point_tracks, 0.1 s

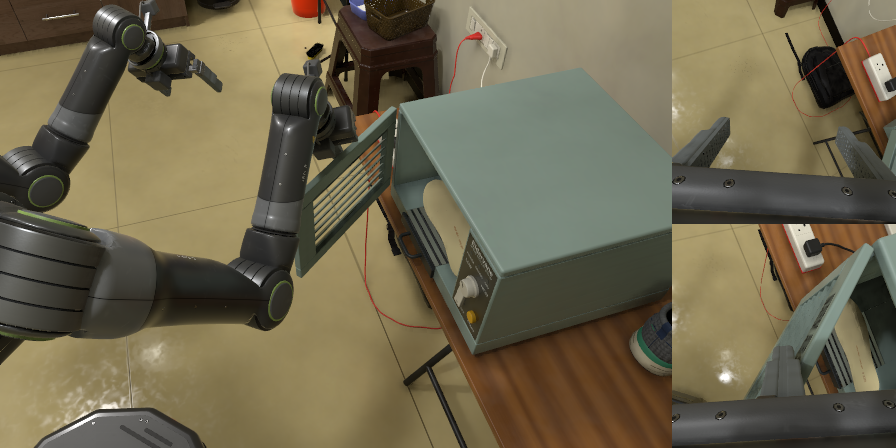R 1 -130 1032, 26 26 93, 96 -16 -23, 0. L -290 -272 1145, 34 24 91, 94 1 -35, 110. Camera 951, -1 -65 -76
0: (315.9, 122.8, 0.920)
1: (330.1, 151.8, 1.034)
2: (340.8, 149.7, 1.030)
10: (152.2, 55.9, 1.036)
11: (218.1, 84.0, 1.123)
12: (162.8, 88.8, 1.168)

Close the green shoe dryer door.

0: (338.1, 132.0, 0.905)
1: (352.6, 161.8, 1.018)
2: (363.4, 159.5, 1.013)
10: (152.4, 55.9, 1.036)
11: (218.2, 84.0, 1.123)
12: (162.9, 88.7, 1.168)
